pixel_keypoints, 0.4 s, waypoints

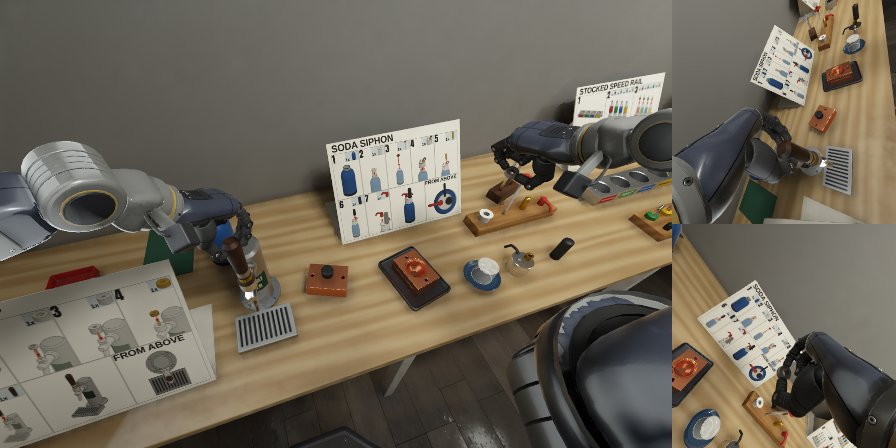R 321 -92 545, 11 38 92, -54 -75 38, 9, tips 17 30 106, 18 62 108, 6 45 64, -10 42 58, -22 41 52. L -179 37 501, -1 66 75, -56 62 -55, 24, tips 16 -28 124, 24 -67 125, 6 -67 125, -10 -42 57, -22 -41 52. Base. Head -17 49. Camera 726, 0 -66 -75

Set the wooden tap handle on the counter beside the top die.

R705358501676430502667417499t499502499i500495498r500500500l501499501 L371451497393540502395519492t501485496i499507498m500508497r499499499l500500500 B500500500 E501500
